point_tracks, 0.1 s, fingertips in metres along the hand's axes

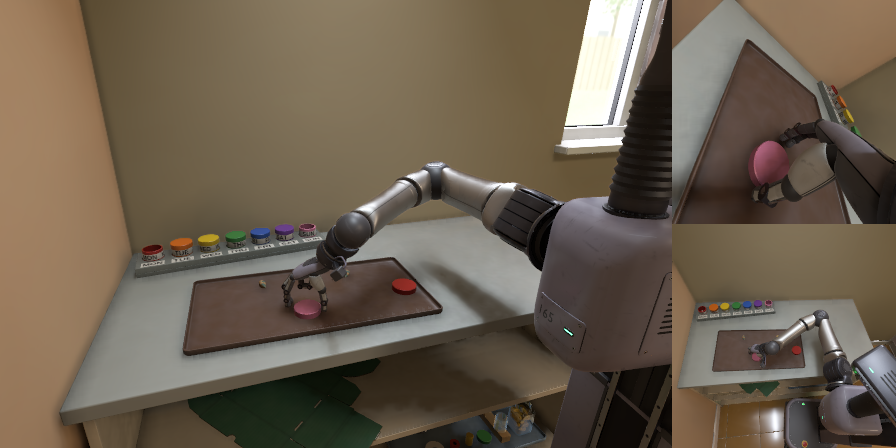R -64 171 799, 0 94 35, -95 -11 28, 67, tips 13 0 104, 20 79 106, 5 79 105, -9 34 55. Base. Camera 461, 0 -94 -35
0: (303.6, 251.8, 0.757)
1: (324.2, 306.1, 0.787)
2: (286.6, 299.3, 0.811)
3 thumb: (0.013, 0.000, 0.104)
4 index: (0.020, 0.079, 0.106)
5 middle: (0.005, 0.079, 0.105)
6 ring: (-0.009, 0.034, 0.055)
base: (0.000, 0.000, 0.000)

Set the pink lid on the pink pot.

0: (303.9, 254.1, 0.759)
1: (324.6, 308.2, 0.789)
2: (287.0, 301.4, 0.814)
3 thumb: (0.013, -0.001, 0.104)
6 ring: (-0.009, 0.034, 0.054)
